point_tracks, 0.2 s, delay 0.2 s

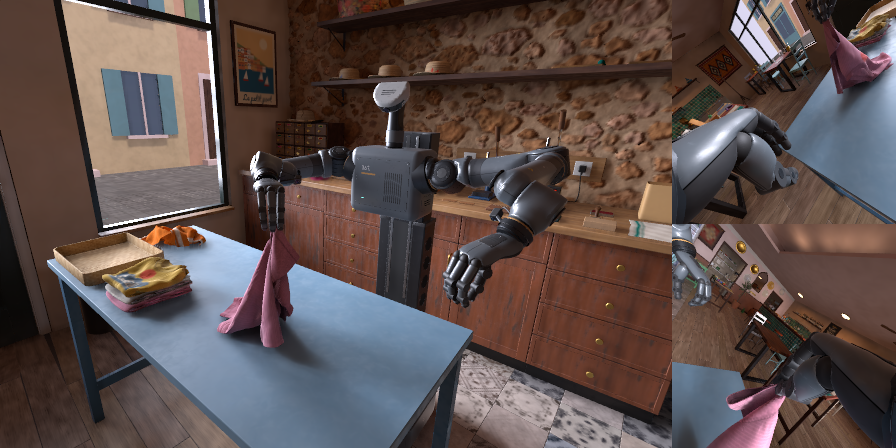R -138 2 810, 10 97 -23, 20 -25 -95, 0, tips 15 41 124, 24 48 124, 6 51 126, -13 48 121. L 249 137 675, -19 95 24, 91 8 40, 28, tips 17 -25 123, 26 -69 125, 6 -70 124, -15 -69 121. Base. Camera 562, 2 -95 -30
0: (273.2, 176.2, 0.838)
1: (276.1, 225.0, 0.819)
2: (276.5, 222.9, 0.800)
3: (0.015, 0.041, 0.124)
4: (0.024, 0.048, 0.124)
5: (0.006, 0.051, 0.126)
6: (-0.013, 0.048, 0.121)
10: (480.3, 234.9, 0.646)
11: (471.6, 292.8, 0.684)
12: (452.9, 292.7, 0.665)
13: (0.017, -0.025, 0.123)
14: (0.026, -0.069, 0.125)
15: (0.006, -0.070, 0.124)
16: (-0.015, -0.069, 0.121)
base: (0.000, 0.000, 0.000)

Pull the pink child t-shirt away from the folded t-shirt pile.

0: (291.8, 188.6, 0.856)
1: (295.8, 236.9, 0.844)
2: (297.1, 235.4, 0.825)
3: (0.022, 0.077, 0.105)
4: (0.022, 0.027, 0.114)
5: (0.006, 0.037, 0.119)
6: (-0.012, 0.048, 0.121)
10: (480.4, 234.7, 0.646)
11: (471.7, 292.6, 0.684)
12: (452.9, 292.5, 0.665)
14: (0.025, -0.069, 0.125)
16: (-0.014, -0.070, 0.121)
